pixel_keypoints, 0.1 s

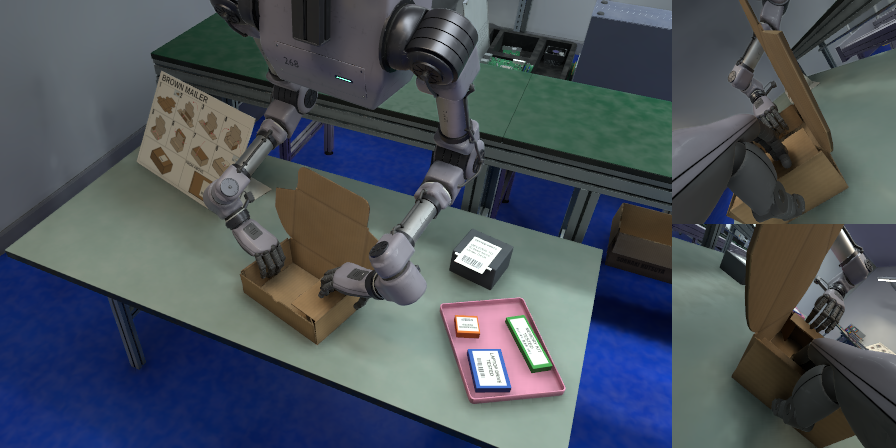R -167 109 1535, 13 82 56, 80 25 -55, 14, tips 15 35 123, 22 65 123, 5 63 125, -12 63 121, -32 65 109. L 23 164 1393, -24 60 76, 75 61 -26, 42, tips 15 -12 124, 21 -56 118, 5 -82 125, -14 -82 122, -36 -83 110. Base. Camera 1112, 1 -76 -65

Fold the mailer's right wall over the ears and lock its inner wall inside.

R426506500432561497438565502t504532485i500493498m500490496r500499500l500500500 L522573493517628497491585496t500501500i505443501m500500499r500500500l500500500 B500500500
